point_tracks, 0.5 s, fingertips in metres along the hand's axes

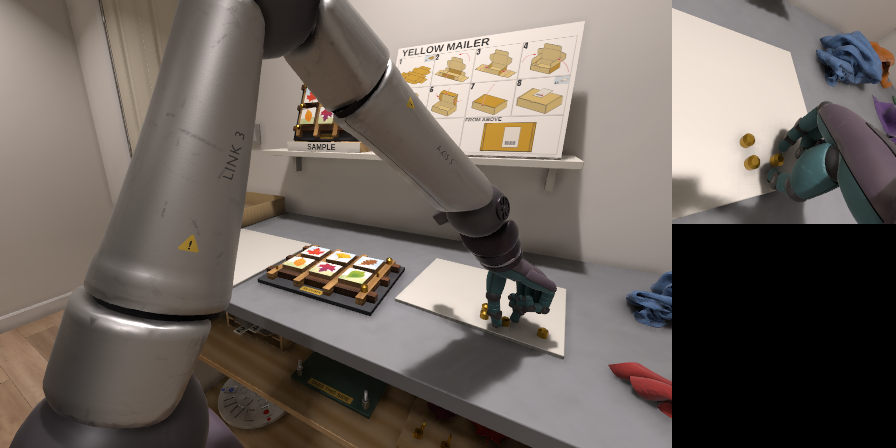R 295 161 520, 1 95 30, 95 -10 30, 13, tips 15 27 124, 15 67 126, 6 44 74, -10 40 66, -22 39 59. Base. Camera 1153, -1 -96 -30
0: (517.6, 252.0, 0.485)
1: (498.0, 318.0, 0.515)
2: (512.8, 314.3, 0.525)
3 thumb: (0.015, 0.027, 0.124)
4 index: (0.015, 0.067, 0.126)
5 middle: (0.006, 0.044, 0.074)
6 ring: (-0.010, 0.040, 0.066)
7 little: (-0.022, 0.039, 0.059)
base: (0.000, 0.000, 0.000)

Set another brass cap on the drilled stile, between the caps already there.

0: (517.5, 252.1, 0.485)
1: (500.9, 317.3, 0.517)
2: (509.9, 315.1, 0.524)
3 thumb: (0.015, 0.035, 0.124)
4 index: (0.016, 0.053, 0.125)
5 middle: (0.006, 0.043, 0.073)
6 ring: (-0.010, 0.040, 0.065)
7 little: (-0.021, 0.039, 0.059)
